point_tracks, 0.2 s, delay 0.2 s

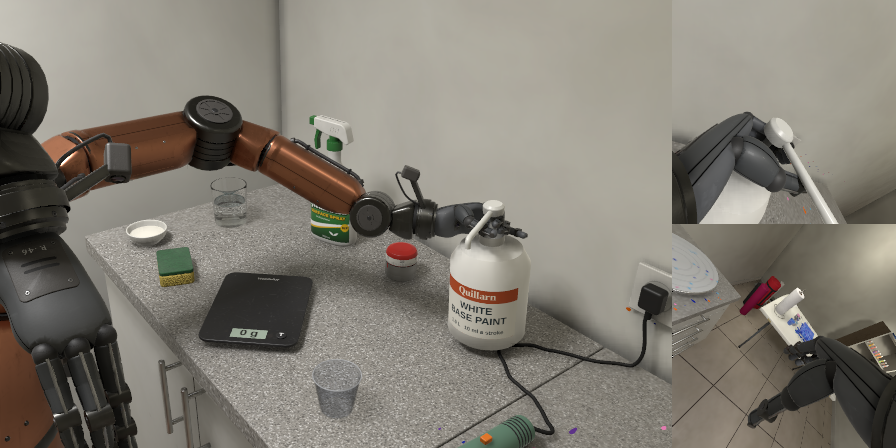R -160 118 452, -1 89 45, 60 37 -71, 81, tips 13 -10 103, 18 89 104, 3 90 105, -11 90 102. L 263 4 1055, 65 28 -71, -76 20 -62, 19, tips 11 2 104, 15 -26 87, 5 -34 92, -10 -81 102. Camera 1575, 1 -89 -45
0: (60.3, 241.2, 0.398)
1: (66.3, 362.8, 0.488)
2: (119.1, 448.5, 0.416)
3: (0.013, -0.010, 0.103)
4: (0.018, 0.089, 0.104)
5: (0.003, 0.090, 0.105)
6: (-0.011, 0.090, 0.102)
10: (447.1, 204.7, 1.140)
11: (498.8, 228.0, 1.043)
12: (514.3, 222.9, 1.067)
13: (0.011, 0.002, 0.104)
14: (0.015, -0.026, 0.087)
15: (0.005, -0.034, 0.092)
16: (-0.010, -0.081, 0.102)

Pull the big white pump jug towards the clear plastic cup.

0: (54.3, 240.1, 0.397)
1: (61.9, 362.2, 0.487)
2: (114.1, 447.8, 0.415)
10: (445.5, 197.8, 1.134)
11: (497.0, 222.2, 1.038)
12: (513.1, 216.8, 1.062)
13: (0.013, 0.002, 0.104)
14: (0.015, -0.028, 0.089)
15: (0.004, -0.034, 0.092)
